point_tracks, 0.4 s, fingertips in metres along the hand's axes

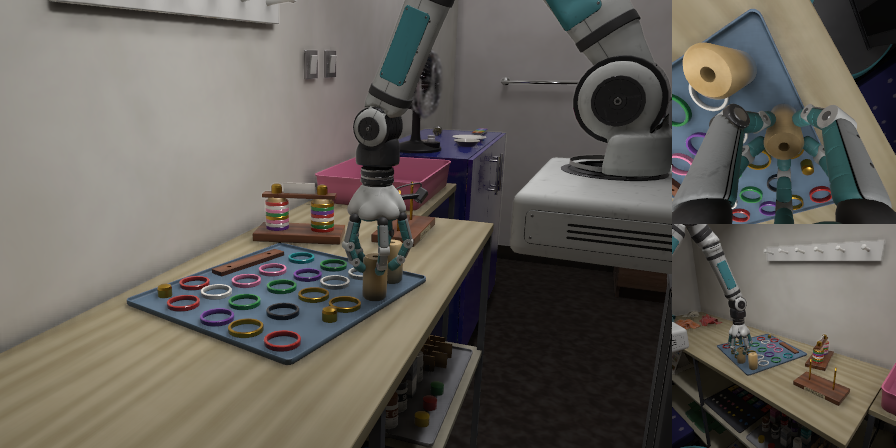R 74 71 1124, 0 96 27, -45 24 -86, 45, tips 0 -30 147, 29 -9 147, 18 25 147, -18 25 147, -29 -9 147. Base. Camera 443, 0 -96 -27
0: (375.9, 198.4, 1.092)
1: (381.4, 256.0, 1.152)
2: (368.0, 266.2, 1.097)
3 thumb: (0.000, -0.030, 0.147)
4 index: (0.029, -0.009, 0.147)
5 middle: (0.018, 0.025, 0.147)
6 ring: (-0.018, 0.025, 0.147)
7 little: (-0.029, -0.009, 0.147)
base: (0.000, 0.000, 0.000)

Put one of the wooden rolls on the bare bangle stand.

0: (375.9, 197.1, 1.093)
1: (379.3, 256.3, 1.144)
2: (370.1, 263.3, 1.105)
3 thumb: (0.000, -0.008, 0.135)
4 index: (-0.001, 0.000, 0.130)
5 middle: (0.000, 0.000, 0.129)
6 ring: (0.001, 0.000, 0.129)
7 little: (0.000, 0.000, 0.130)
